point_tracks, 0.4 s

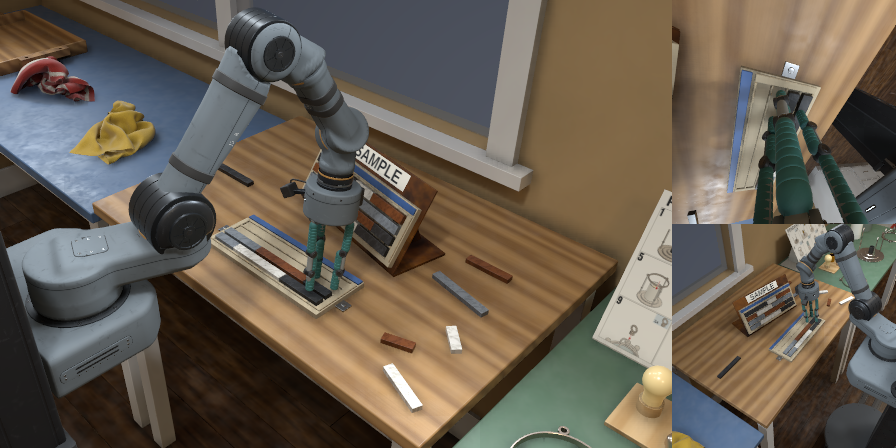R -29 104 1329, -13 88 45, 28 47 -84, 40. Base. Camera 875, 1 -82 -57
0: (327.7, 222.0, 1.276)
1: (315.7, 269.6, 1.354)
2: (323.8, 286.4, 1.304)
base: (0.000, 0.000, 0.000)

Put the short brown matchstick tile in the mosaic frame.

0: (332.8, 215.0, 1.253)
1: (319.5, 261.7, 1.338)
2: (330.8, 282.5, 1.277)
